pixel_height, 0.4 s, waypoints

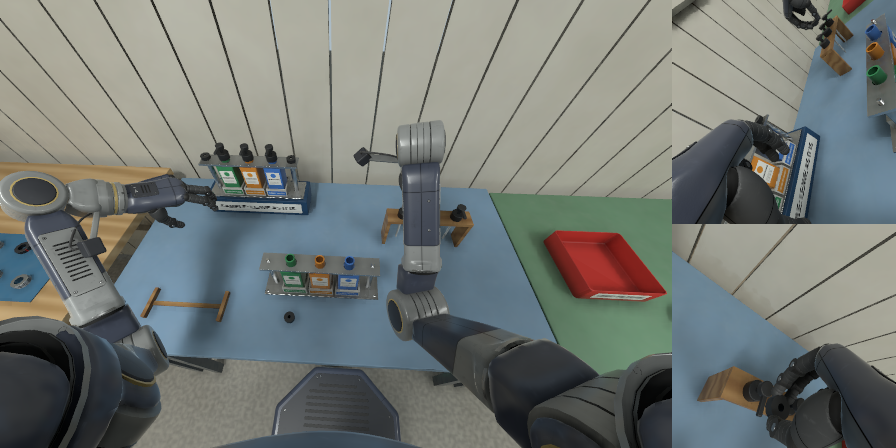R 181 444 415, 16 98 -14, 27 9 96, 18, tips 15 30 124, 24 62 125, 6 64 125, -10 42 56, -22 42 51. L -325 435 359, 13 94 32, -84 27 -47, 71, tips 15 -4 124, 24 -89 126, 6 -90 126, -10 -41 66, -22 -39 60. Base. Camera 661, 0 80 60, 100 0 0

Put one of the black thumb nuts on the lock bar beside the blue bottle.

R383237193499491501485t503529489i498485494m500485493r499500501l500500500 L195213226500500500501t499500500i500500500m500500500l501500499 B500500500
